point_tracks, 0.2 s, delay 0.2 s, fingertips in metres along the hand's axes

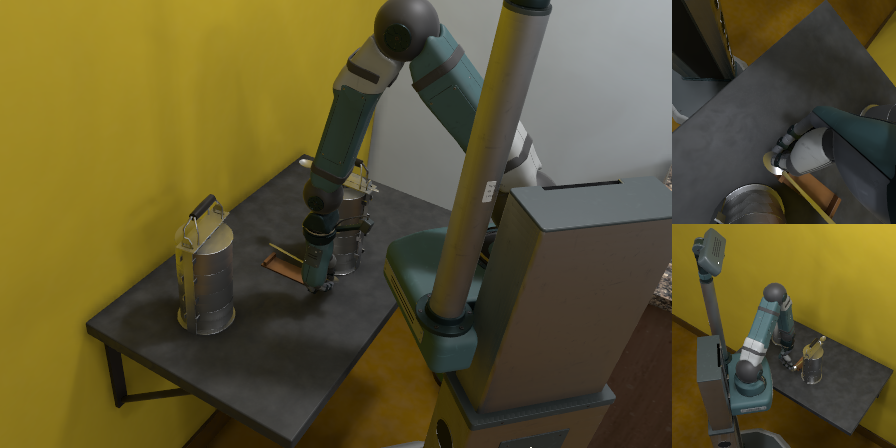R -16 118 1376, 22 34 91, -45 87 -21, 0, tips 15 40 124, 22 53 125, 4 52 126. Base. Camera 964, 9 -79 -60
0: (312.9, 262.9, 1.266)
1: (329.7, 274.8, 1.378)
2: (325.3, 283.2, 1.374)
3 thumb: (0.015, 0.040, 0.124)
4 index: (0.022, 0.053, 0.125)
5 middle: (0.004, 0.052, 0.126)
base: (0.000, 0.000, 0.000)

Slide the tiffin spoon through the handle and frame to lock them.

0: (313.9, 254.9, 1.255)
1: (330.8, 267.6, 1.366)
2: (326.4, 276.2, 1.362)
3 thumb: (0.016, 0.047, 0.122)
4 index: (0.021, 0.049, 0.124)
5 middle: (0.004, 0.049, 0.124)
